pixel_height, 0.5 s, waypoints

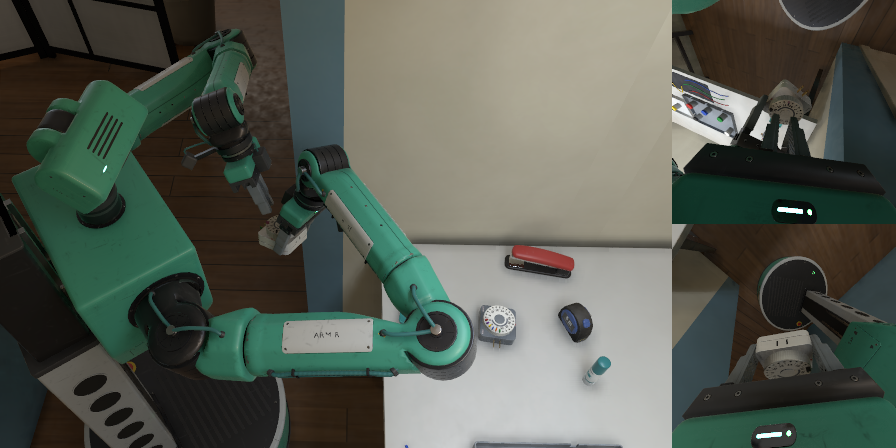R -94 1015 690, -32 94 -8, -54 -25 -80, 74. L -142 947 721, 33 89 -30, 4 30 95, 14. Camera 1214, 0 82 58, 100 1 0

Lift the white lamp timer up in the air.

R291236199500500500490 L265207256501500500500
